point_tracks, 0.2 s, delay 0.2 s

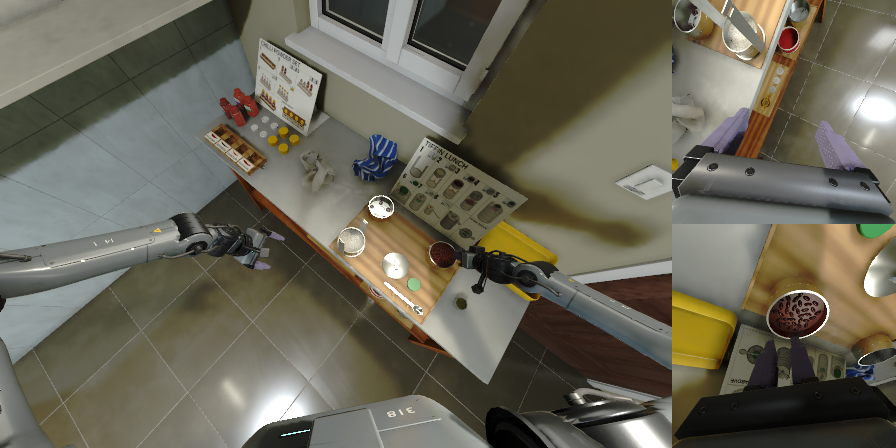R 465 114 836, 0 -6 100, -100 0 0, 22. L -212 91 745, 39 25 88, -45 89 -6, 94. Base. Camera 953, 0 -38 -93
0: (480.4, 260.9, 0.716)
1: (465.1, 253.6, 0.836)
2: (454.0, 253.5, 0.836)
10: (244.1, 244.3, 0.639)
11: (263.4, 265.9, 0.742)
12: (279.2, 235.0, 0.748)
base: (0.000, 0.000, 0.000)

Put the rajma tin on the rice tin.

0: (483.2, 263.9, 0.741)
1: (468.0, 256.4, 0.860)
2: (457.1, 256.4, 0.860)
10: (244.0, 244.3, 0.639)
11: (263.2, 265.8, 0.742)
12: (279.0, 235.0, 0.748)
